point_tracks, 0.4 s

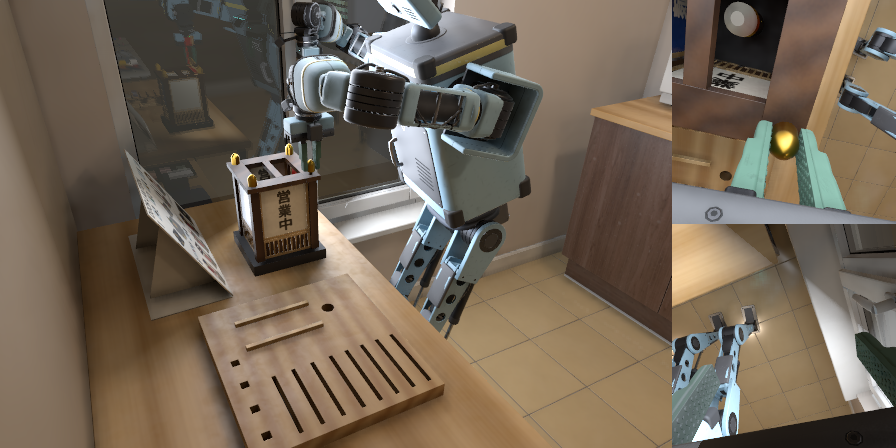R -87 -445 1628, 1 87 49, -31 -46 83, 110. L -63 -146 1258, 1 87 49, 90 -23 38, 21. Base. Camera 757, -1 -87 -49
0: (306.2, 44.3, 1.569)
1: (313.3, 88.5, 1.574)
2: (302.6, 78.9, 1.682)
10: (307.6, 116.5, 1.199)
11: (317.1, 162.3, 1.266)
12: (301.9, 165.4, 1.250)
base: (0.000, 0.000, 0.000)

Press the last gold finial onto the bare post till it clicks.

10: (307.8, 119.8, 1.203)
11: (313.3, 166.1, 1.266)
12: (305.9, 167.6, 1.258)
